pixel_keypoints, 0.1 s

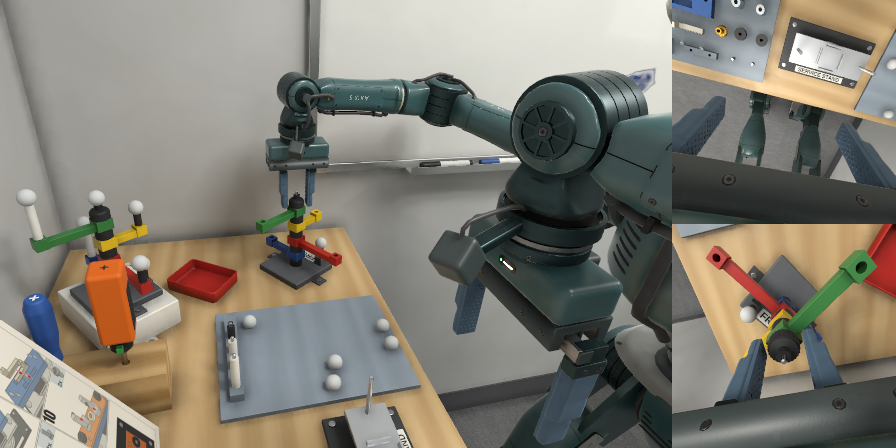R -77 -47 906, -5 88 48, -96 9 -27, 37. L 141 120 389, -5 88 47, -29 -47 84, 110. Base. Camera 555, 5 -88 -47

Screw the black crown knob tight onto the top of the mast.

R461375499471457511449469488 L701529500 B500500500
